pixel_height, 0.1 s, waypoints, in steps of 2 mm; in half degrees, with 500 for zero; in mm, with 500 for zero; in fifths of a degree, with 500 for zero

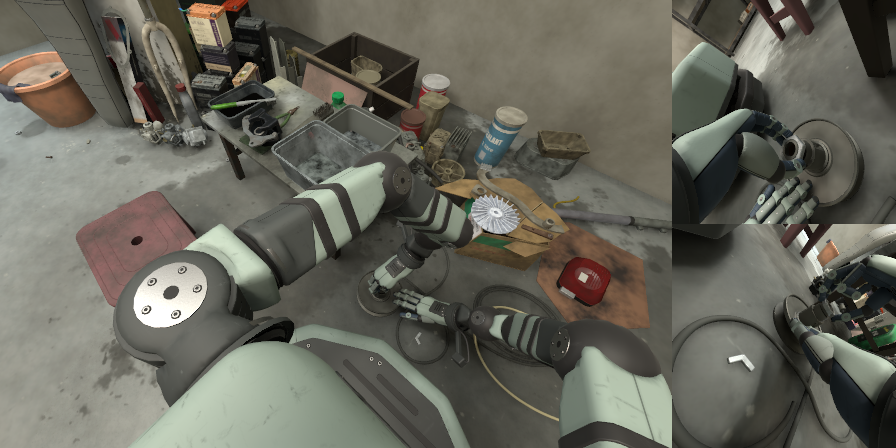R 227 791 225, -1 100 4, -79 -3 62, 26, tips 47 87 63, 23 121 81, 4 131 84, -15 122 82. L 121 718 297, 1 100 1, 84 -1 54, 30, tips 13 -18 104, 20 -61 105, 5 -60 105, -8 -36 47. Head 43 56. Camera 805, 0 83 56, 100 0 0

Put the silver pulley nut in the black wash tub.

R421323000491502494485t500500500i500498502m499469523r500499501 L382281047500500500485t501492498i500504500m500503499r500500500 E502500
